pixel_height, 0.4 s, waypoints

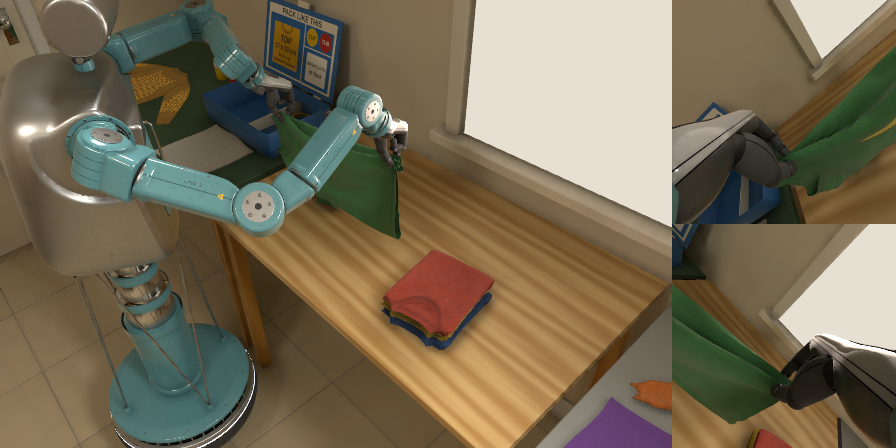R 80 706 1064, 4 100 3, 70 -5 71, 0, tips 16 39 123, 16 57 124, 6 45 63. L -189 713 1317, 3 100 3, -71 4 -70, 0, tips 15 -38 122, 16 -58 124, 6 -45 63. Base. Camera 989, -4 64 77, 100 7 0

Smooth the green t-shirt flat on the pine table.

R382176254502500499501t500505498i501494498m500500500 L275129249503503498500t500497499i500503499m500501501
